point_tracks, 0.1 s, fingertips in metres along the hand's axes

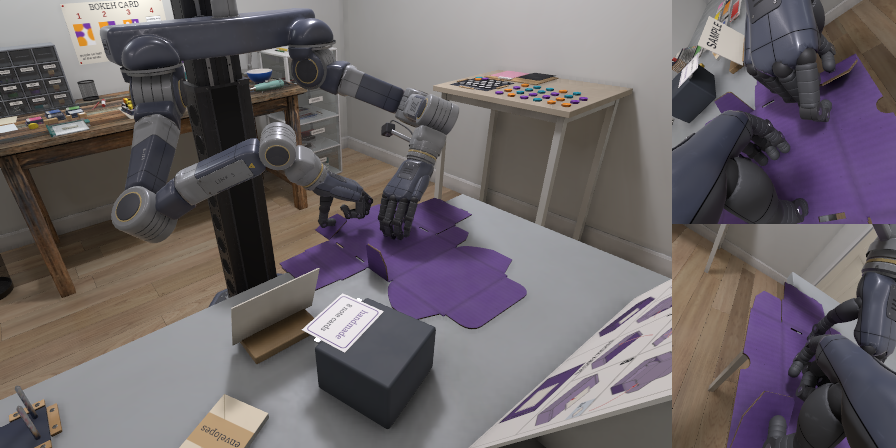R 23 -1 915, 12 85 51, 95 -25 20, 28, tips 16 17 106, 16 77 107, 6 44 74, -10 40 66, -21 39 60. L 131 1 900, 5 87 49, 65 -40 65, 53, tips 15 -13 125, 21 -81 126, 4 -81 125, -12 -81 122, -28 -82 110. Base. Camera 473, -5 -87 -50
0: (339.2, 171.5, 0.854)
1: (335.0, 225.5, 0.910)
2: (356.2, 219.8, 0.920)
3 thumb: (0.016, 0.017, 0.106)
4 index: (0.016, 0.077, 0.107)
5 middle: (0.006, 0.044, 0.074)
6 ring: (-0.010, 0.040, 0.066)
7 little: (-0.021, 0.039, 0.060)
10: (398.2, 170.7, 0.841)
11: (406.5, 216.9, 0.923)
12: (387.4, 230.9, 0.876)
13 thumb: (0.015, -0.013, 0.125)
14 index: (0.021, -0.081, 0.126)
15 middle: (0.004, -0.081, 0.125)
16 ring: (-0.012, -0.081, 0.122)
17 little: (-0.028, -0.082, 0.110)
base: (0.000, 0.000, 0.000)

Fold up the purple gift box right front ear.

0: (330.8, 159.0, 0.827)
1: (328.9, 215.2, 0.885)
2: (350.8, 208.7, 0.893)
3 thumb: (0.016, 0.016, 0.106)
4 index: (0.016, 0.078, 0.108)
5 middle: (0.006, 0.044, 0.075)
10: (398.8, 180.4, 0.853)
11: (404.7, 226.7, 0.930)
12: (389.5, 237.8, 0.892)
13 thumb: (0.013, -0.024, 0.124)
14 index: (0.022, -0.079, 0.126)
15 middle: (0.004, -0.083, 0.126)
16 ring: (-0.012, -0.080, 0.122)
